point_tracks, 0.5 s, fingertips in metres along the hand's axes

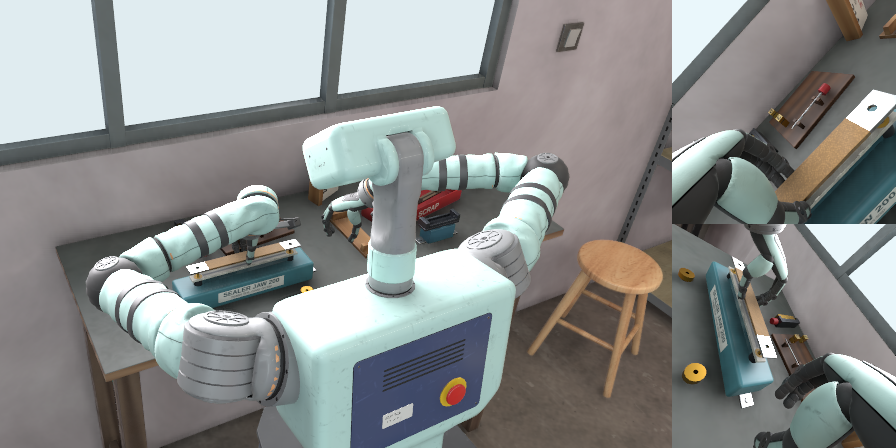R 10 23 1434, -10 82 56, -91 -30 29, 36, tips 13 15 104, 17 64 105, 4 63 105. L -191 64 1391, -6 82 57, 48 53 -70, 24, tips 13 -21 104, 18 -57 106, 3 -57 105. Base. Camera 1787, 9 -83 -56
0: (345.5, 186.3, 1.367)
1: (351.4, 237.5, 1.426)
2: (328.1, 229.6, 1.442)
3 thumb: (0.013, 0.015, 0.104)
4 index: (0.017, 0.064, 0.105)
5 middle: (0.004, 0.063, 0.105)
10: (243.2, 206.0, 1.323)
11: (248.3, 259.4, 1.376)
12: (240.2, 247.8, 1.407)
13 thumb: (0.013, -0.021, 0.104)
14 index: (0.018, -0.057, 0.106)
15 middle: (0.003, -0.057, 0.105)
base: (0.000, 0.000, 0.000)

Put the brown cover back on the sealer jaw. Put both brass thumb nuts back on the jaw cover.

0: (345.5, 186.3, 1.367)
1: (351.4, 237.5, 1.426)
2: (328.2, 229.6, 1.442)
5 middle: (0.004, 0.064, 0.105)
10: (243.4, 211.4, 1.330)
11: (247.0, 262.3, 1.388)
12: (241.7, 254.7, 1.408)
13 thumb: (0.015, -0.032, 0.101)
14 index: (0.017, -0.051, 0.105)
15 middle: (0.003, -0.053, 0.104)
